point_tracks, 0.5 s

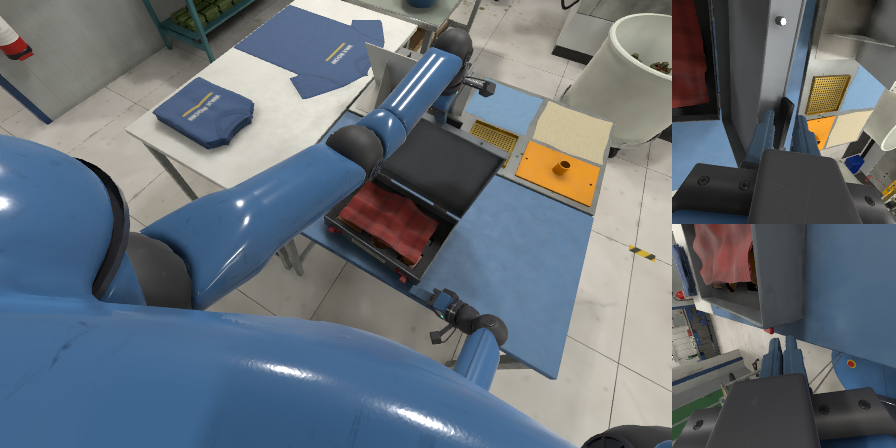R 238 203 851, -56 -22 80, 57 60 56, 6. L 296 -300 776, 29 20 94, 56 -83 0, 24. Base. Camera 888, 0 -46 -89
0: (450.2, 309.6, 0.755)
1: (412.9, 289.0, 0.843)
2: (416.5, 293.0, 0.858)
10: (446.7, 83.9, 0.664)
11: (448.0, 106.1, 0.776)
12: (438.9, 119.6, 0.776)
base: (0.000, 0.000, 0.000)

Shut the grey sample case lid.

0: (449.7, 309.6, 0.754)
1: (412.9, 289.5, 0.845)
2: (415.7, 292.6, 0.856)
10: (429.5, 99.9, 0.646)
11: (438.2, 116.5, 0.753)
12: (428.7, 131.2, 0.757)
